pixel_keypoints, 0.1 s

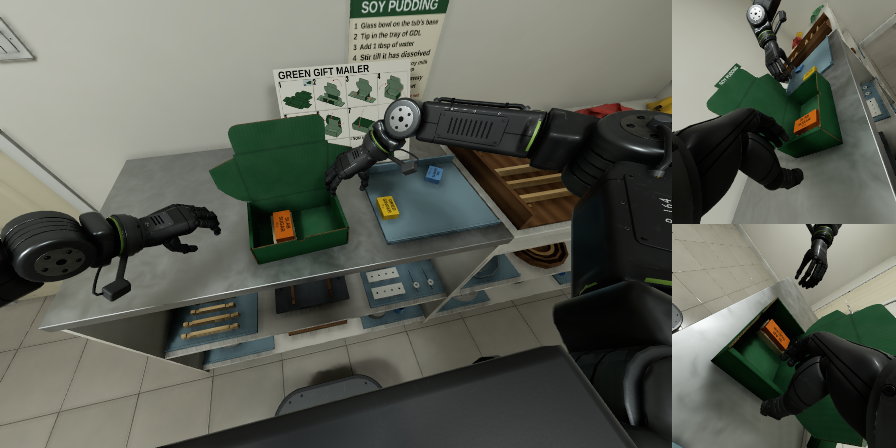R 29 -83 572, -5 47 88, -98 16 -14, 59, tips 12 3 105, 18 75 106, 3 75 105, -10 75 102, -23 76 91. L -264 30 478, 7 33 94, -72 67 -18, 40, tips 13 -13 104, 18 -65 105, 3 -65 105, -10 -66 102, -23 -67 92. Base. Head -12 52. Camera 534, 0 -61 -79

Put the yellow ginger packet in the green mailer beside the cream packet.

R555387544561439534527445538t500500500i500500500m500499500r500500500l500500500 L322488500354537499381504501t500500500i500500500m500500500r500500500l500500500
